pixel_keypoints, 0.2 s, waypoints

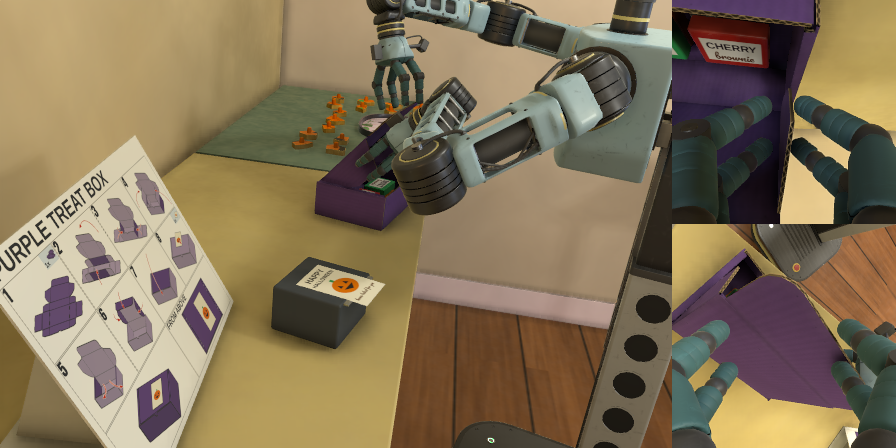R 139 -269 1445, 15 98 15, 47 6 -88, 77, tips 18 -47 131, 19 46 131, -19 46 131, -19 -46 131. L 68 -117 1353, -68 51 53, -36 40 -84, 15, tips 19 15 131, 19 -16 130, -19 -17 130, -19 13 131. Base. Camera 1406, 8 -91 -40

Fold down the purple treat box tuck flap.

R555232500550318502576312498t500500500i500500500m500500500r500499500 L585359489536427468553406510t500540498i500464501m500464501r500537500 B500500500
